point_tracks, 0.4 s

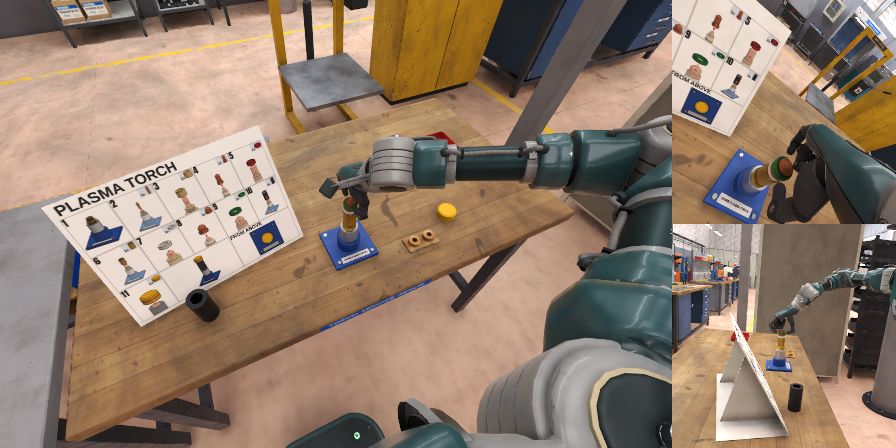R 34 -42 660, 0 60 80, -40 -73 56, 27, tips 16 18 106, 16 77 108, 6 43 74, -10 41 64, -22 40 58. Base. Head -24 53. Camera 660, 0 -60 -80
0: (352.7, 162.8, 0.564)
1: (355.0, 211.5, 0.647)
2: (346.0, 196.8, 0.673)
3: (0.016, 0.018, 0.106)
4: (0.016, 0.077, 0.108)
5: (0.006, 0.043, 0.074)
6: (-0.010, 0.041, 0.064)
7: (-0.022, 0.040, 0.058)
base: (0.000, 0.000, 0.000)
head: (-0.413, 0.918)

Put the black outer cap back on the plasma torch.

0: (353.0, 155.5, 0.551)
1: (355.3, 206.3, 0.633)
2: (346.1, 191.4, 0.660)
6: (-0.010, 0.040, 0.065)
7: (-0.022, 0.039, 0.059)
